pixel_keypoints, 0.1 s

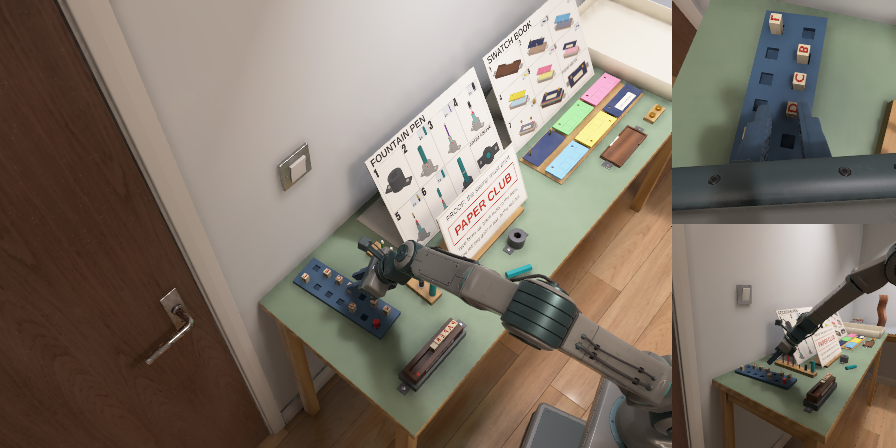R 46 137 1513, -54 28 80, 38 -76 52, 23. Base. Camera 1389, -7 -58 -81

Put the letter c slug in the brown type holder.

R533565509501581514511562512 B500500500
